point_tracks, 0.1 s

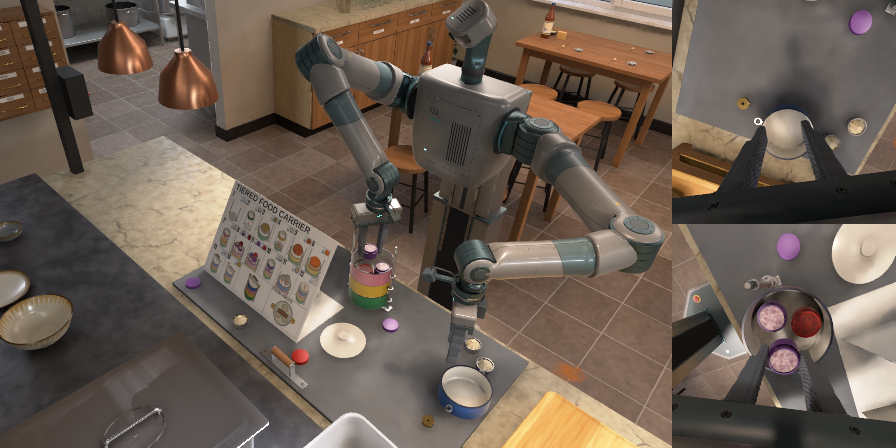R 97 73 1490, -7 73 68, -96 14 -26, 44. L 269 285 1197, -4 81 59, 24 -56 79, 49. Base. Camera 1102, 4 -81 -59
0: (374.3, 217.7, 1.408)
1: (379.5, 247.0, 1.498)
2: (358.5, 250.4, 1.481)
10: (461.6, 310.0, 1.126)
11: (453.0, 336.2, 1.224)
12: (451.2, 358.8, 1.169)
base: (0.000, 0.000, 0.000)

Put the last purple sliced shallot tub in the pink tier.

0: (373.3, 225.5, 1.425)
1: (378.1, 254.2, 1.513)
2: (358.2, 257.5, 1.498)
10: (461.6, 310.0, 1.126)
11: (453.0, 336.2, 1.224)
12: (451.2, 358.7, 1.169)
